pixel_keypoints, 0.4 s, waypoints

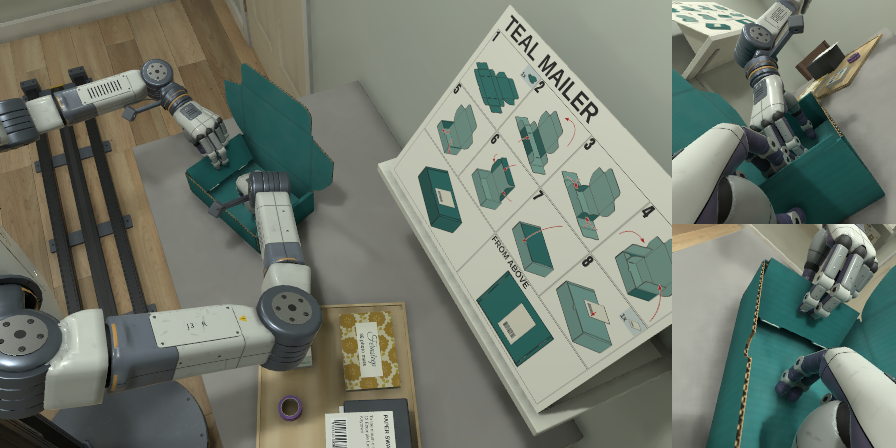R -181 -30 1316, 0 55 84, -42 -76 50, 53, tips 15 13 125, 24 80 125, 7 81 125, -10 40 66, -21 39 59. L -273 -141 1351, 37 77 52, -61 -22 76, 23, tips 15 -28 124, 24 -67 125, 7 -66 125, -10 -40 65, -22 -39 58. Base. Camera 1096, 0 -55 -83

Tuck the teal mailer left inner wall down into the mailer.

R413439511425503512414471509t501504500i500500500m500500500r500500500l500500500 L356344511380411504385413516t502484496i499508499m499508498r500499497l501499497
